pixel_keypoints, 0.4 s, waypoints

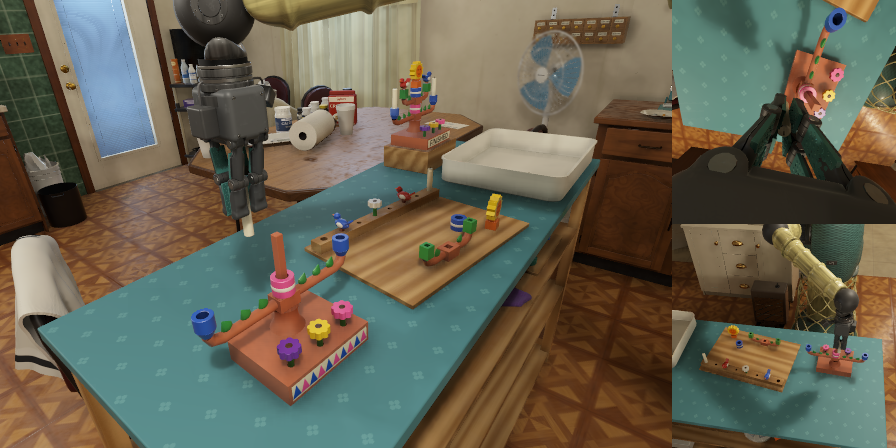R -124 -32 556, 4 90 44, 72 28 -63, 8. Camera 436, -5 -90 -44

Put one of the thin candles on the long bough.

R336380313354529332365539333
